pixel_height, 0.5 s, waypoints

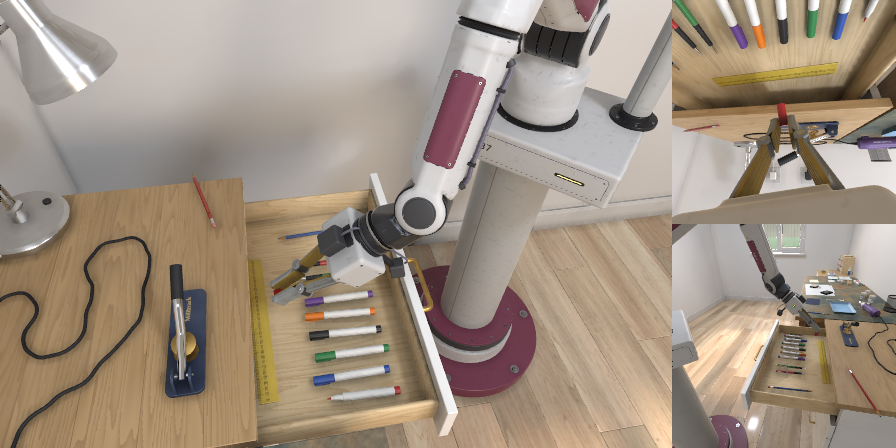R -80 653 470, -73 68 -2, 17 15 -97, 14. Camera 804, 1 73 69, 100 -1 0

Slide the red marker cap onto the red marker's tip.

R314365106491501478497
